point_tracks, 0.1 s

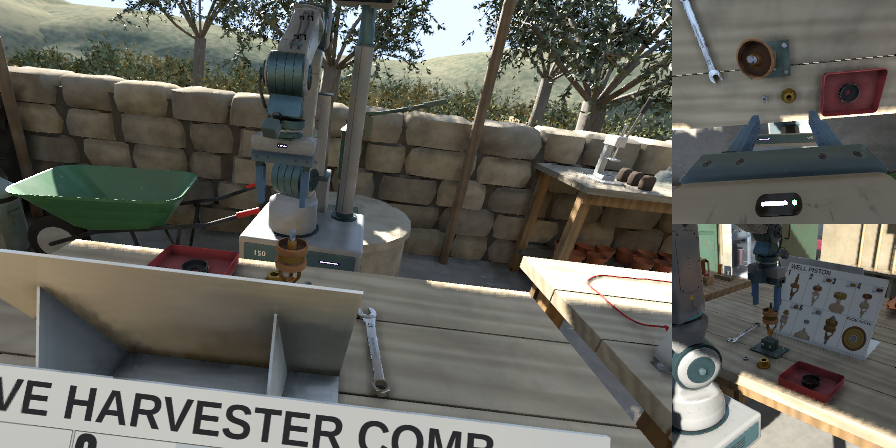R -105 -50 679, -11 92 38, -99 -12 0, 70. Base. Camera 442, 10 -91 -39
0: (284.1, 135.1, 0.632)
1: (303.9, 200.1, 0.678)
2: (258.3, 194.8, 0.679)
base: (0.000, 0.000, 0.000)

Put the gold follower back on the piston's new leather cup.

0: (279.5, 152.2, 0.667)
1: (294.4, 212.3, 0.714)
2: (259.3, 208.2, 0.714)
